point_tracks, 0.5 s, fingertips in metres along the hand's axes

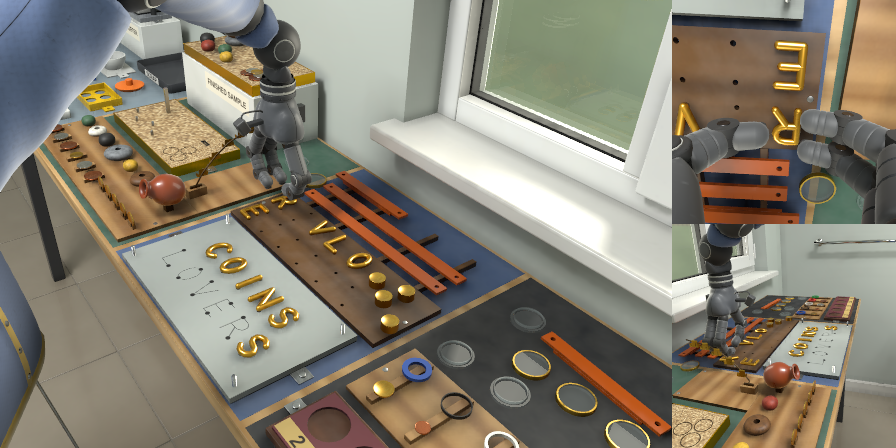R -100 -64 1171, -2 85 53, -57 -44 69, 25, tips 0 -25 158, 15 23 160, -15 23 160. Base. Camera 623, 2 -84 -55
0: (278.3, 126.7, 1.107)
1: (286.7, 193.0, 1.155)
2: (273.9, 182.9, 1.186)
3 thumb: (0.000, -0.025, 0.158)
4 index: (0.015, 0.023, 0.160)
5 middle: (-0.015, 0.023, 0.160)
base: (0.000, 0.000, 0.000)

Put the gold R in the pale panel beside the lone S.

0: (279.0, 132.0, 1.120)
1: (287.8, 197.1, 1.169)
2: (275.1, 186.8, 1.200)
3 thumb: (0.000, -0.025, 0.159)
5 middle: (-0.015, 0.024, 0.160)
